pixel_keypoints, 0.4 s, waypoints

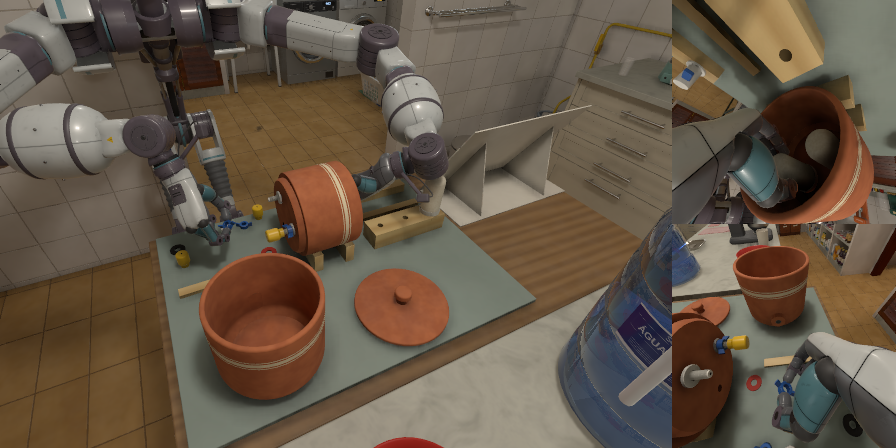R -250 8 858, 43 41 80, 7 87 -48, 8, tips 25 37 133, 27 75 135, 9 56 79. L -26 -84 878, -94 9 -32, 29 -26 -92, 41, tips 22 -28 153, 30 -88 154, 6 -90 154. Base. Camera 656, 2 -77 -64

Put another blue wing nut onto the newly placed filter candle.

R349475499398487488398500496t501506498i501494497m500499501 L534442500491440508486450493t502474493i499518495m500511496 B500500500
